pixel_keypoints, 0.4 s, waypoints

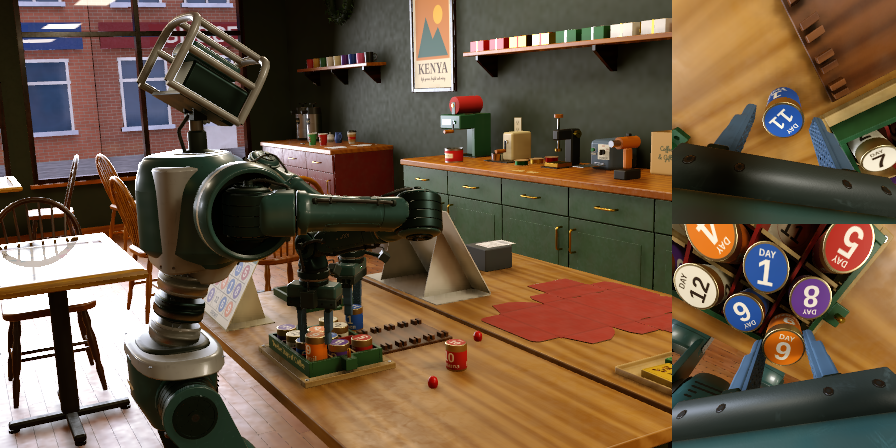R -44 246 1653, 3 98 18, 95 3 -31, 46. L 44 213 1968, 3 98 18, -32 18 -93, 66. Base. Camera 621, -4 -98 -18

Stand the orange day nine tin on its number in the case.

R477605503467682502492686504 L515557500511631500521617500 B500500500
